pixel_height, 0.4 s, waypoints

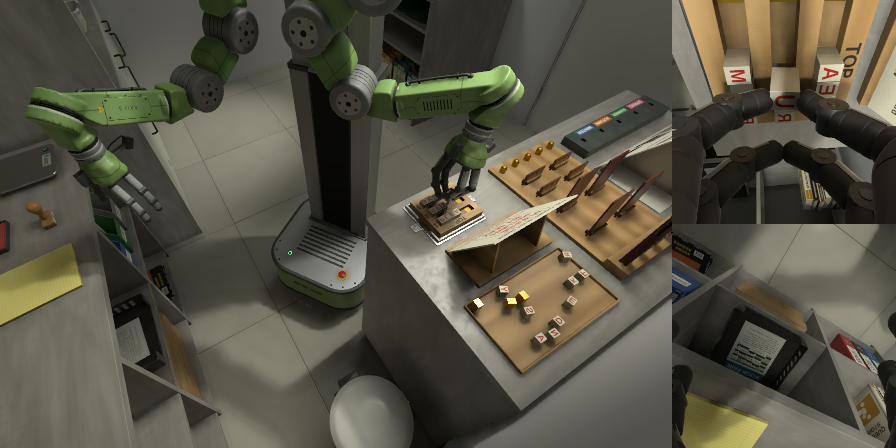R -522 617 540, 0 100 0, 89 0 -45, 126, tips 18 -74 147, 18 74 147, -18 74 147, -18 -74 147. L 247 647 570, -26 93 -26, 49 -10 -86, 13, tips 18 15 146, 18 -15 147, -18 -7 143, -18 7 143. Base. Camera 736, -3 80 60, 100 4 0

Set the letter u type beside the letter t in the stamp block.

R128201119500500500500 L444197073500499500487t500492497i500509497m500500500r500500500 B500499500
